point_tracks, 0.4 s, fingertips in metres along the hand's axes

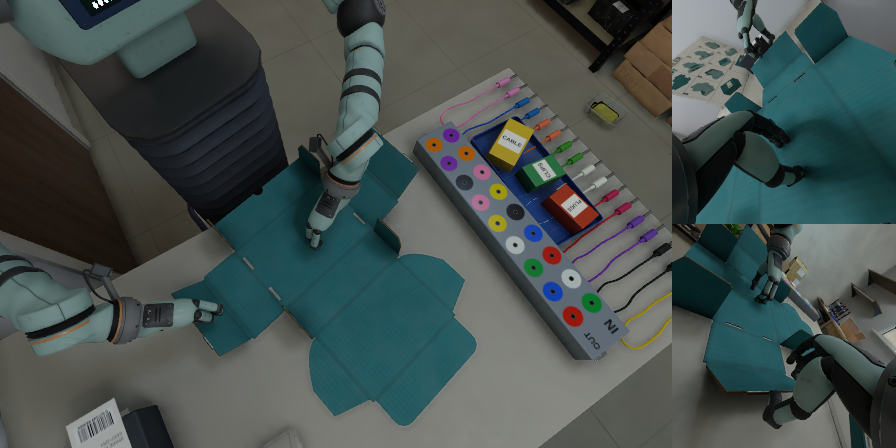R -231 157 626, 15 33 93, 98 -14 -11, 27, tips 12 12 90, 13 67 91, 5 36 63. L -27 9 724, 0 35 94, 48 -82 30, 37, tips 12 -16 104, 17 -64 105, 3 -67 105. Base. Camera 697, 0 -34 -94
0: (158.0, 305.7, 0.514)
1: (187.2, 315.9, 0.629)
2: (213.3, 312.8, 0.623)
3 thumb: (0.012, 0.012, 0.090)
4 index: (0.013, 0.067, 0.091)
5 middle: (0.005, 0.036, 0.063)
10: (318.6, 203.4, 0.611)
11: (328.2, 215.7, 0.732)
12: (314.2, 239.5, 0.715)
13 thumb: (0.012, -0.016, 0.104)
14 index: (0.017, -0.064, 0.105)
15 middle: (0.003, -0.067, 0.105)
base: (0.000, 0.000, 0.000)

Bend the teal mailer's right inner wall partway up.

0: (162.4, 304.8, 0.518)
1: (191.8, 314.5, 0.633)
2: (216.2, 311.6, 0.628)
3 thumb: (0.018, 0.014, 0.089)
10: (319.6, 205.7, 0.624)
11: (329.7, 215.5, 0.746)
12: (314.5, 241.6, 0.727)
13 thumb: (0.013, -0.012, 0.105)
14 index: (0.017, -0.067, 0.106)
